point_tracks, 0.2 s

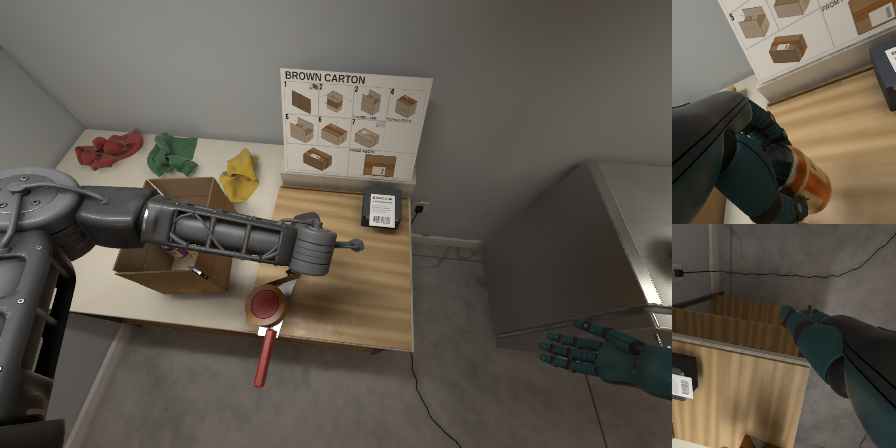R 361 164 445, -77 -35 54, 30 55 78, 30, tips 56 103 75, 27 143 97, 5 153 102, -18 145 97. L -52 46 663, 1 49 87, 27 84 -47, 46, tips 15 -15 124, 23 -76 125, 6 -76 125, -10 -43 56. Base. Head 10 62. Camera 1598, 0 -47 -88
0: (653.5, 368.1, 0.380)
1: (557.1, 317.7, 0.426)
2: (547.1, 325.4, 0.464)
3: (0.056, 0.103, 0.075)
4: (0.027, 0.143, 0.097)
5: (0.005, 0.153, 0.102)
6: (-0.018, 0.145, 0.097)
10: (309.7, 216.8, 0.558)
11: (317.2, 253.3, 0.647)
12: (311.0, 230.2, 0.678)
13: (0.015, -0.015, 0.124)
14: (0.023, -0.076, 0.125)
15: (0.006, -0.076, 0.125)
16: (-0.010, -0.043, 0.056)
base: (0.000, 0.000, 0.000)
head: (0.174, 1.082)

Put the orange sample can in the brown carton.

0: (653.0, 368.0, 0.381)
1: (556.8, 317.6, 0.426)
2: (546.8, 325.3, 0.465)
4: (0.026, 0.142, 0.097)
10: (279.3, 207.7, 0.531)
11: (290.2, 245.5, 0.622)
12: (287.0, 227.2, 0.647)
13: (0.016, -0.038, 0.120)
14: (0.023, -0.064, 0.123)
15: (0.006, -0.065, 0.122)
16: (-0.010, -0.042, 0.056)
